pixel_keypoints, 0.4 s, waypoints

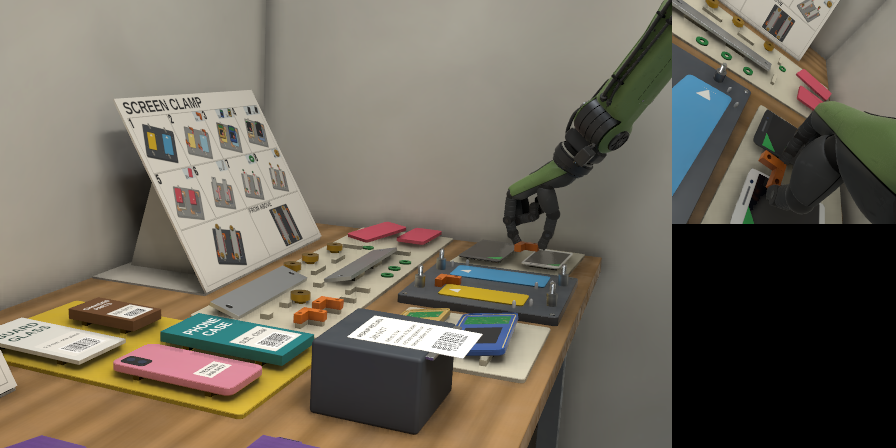R 318 26 1397, 2 97 25, -84 -12 52, 16, tips 15 24 124, 15 66 125, 7 44 63, -10 42 56. Base. Camera 345, 4 -98 -20

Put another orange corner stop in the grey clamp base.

R693416500697523503685521497t501514496i502487497m500500500r500500500 B500500510
